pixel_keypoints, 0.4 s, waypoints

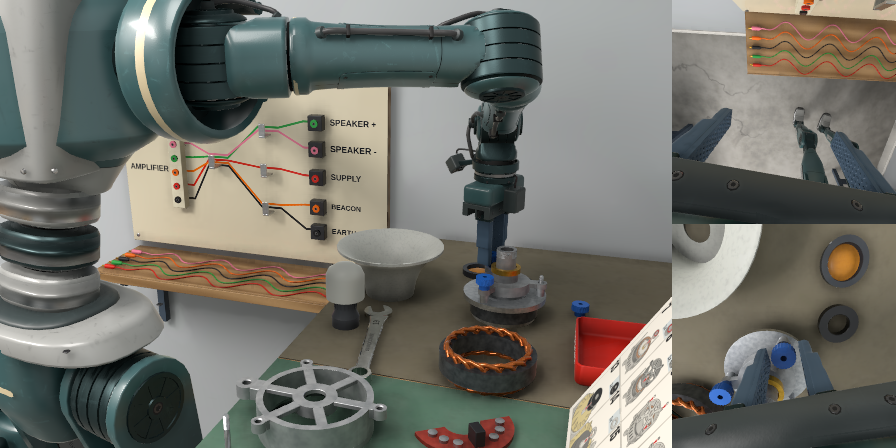R 247 46 1123, 2 95 31, 65 -25 72, 33. L -445 -214 1418, 2 95 31, 86 15 -49, 110. Base. Camera 481, -2 -95 -31

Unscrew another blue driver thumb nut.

R657433500637542520670543480 L273249500 B500500500
